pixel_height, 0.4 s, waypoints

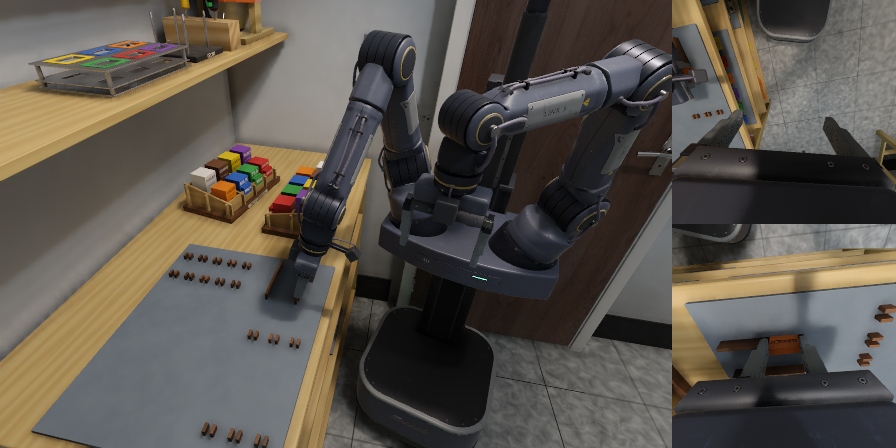R -51 612 631, -20 98 3, -19 0 -98, 41. L 193 387 502, 0 100 0, 90 0 -44, 110. Base. Camera 655, 3 57 82, 100 -5 0

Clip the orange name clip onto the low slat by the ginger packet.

R301278062501500500494 L437247267500500500500 B500500500
